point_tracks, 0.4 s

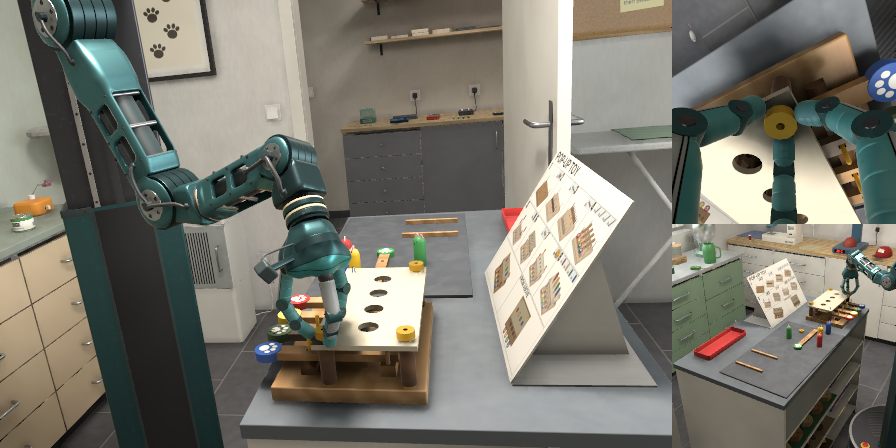R -19 148 778, 10 95 28, -37 -23 90, 27, tips 0 -25 153, 16 9 151, -19 11 152. Base. Camera 466, -10 -96 -28
0: (312.2, 247.6, 0.744)
1: (327.2, 334.5, 0.757)
2: (315.7, 321.1, 0.799)
3: (0.000, -0.025, 0.153)
4: (0.016, 0.009, 0.151)
5: (-0.019, 0.011, 0.152)
base: (0.000, 0.000, 0.000)

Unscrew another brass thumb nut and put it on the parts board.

0: (312.5, 247.7, 0.744)
1: (313.3, 334.9, 0.760)
2: (330.5, 320.9, 0.795)
3: (0.000, -0.021, 0.153)
4: (0.018, 0.010, 0.152)
5: (-0.017, 0.010, 0.153)
